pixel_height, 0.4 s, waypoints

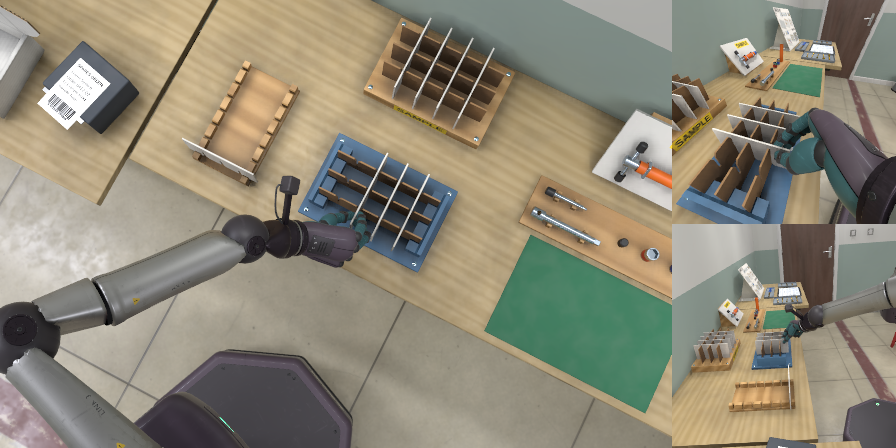R 17 1312 203, 33 82 47, 88 -8 -47, 0, tips 15 39 124, 23 53 126, 7 53 125, -10 43 56, -22 42 51. Camera 1389, -1 99 15, 100 1 0

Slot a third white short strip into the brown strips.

R353218074t500501500i500499500m500499500r500499500l501500500
